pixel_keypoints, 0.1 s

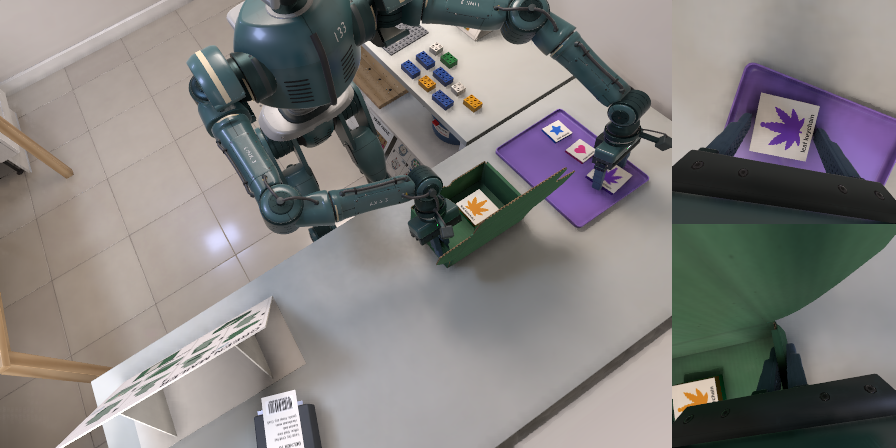R 258 62 953, 35 71 61, -85 52 -12, 9. L 705 -130 1010, 32 59 74, -76 63 -17, 87. Base. Camera 1765, -14 -43 -89

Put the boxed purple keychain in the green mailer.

R595486509607536509600542510 L780372501757443501783405501 B500500500
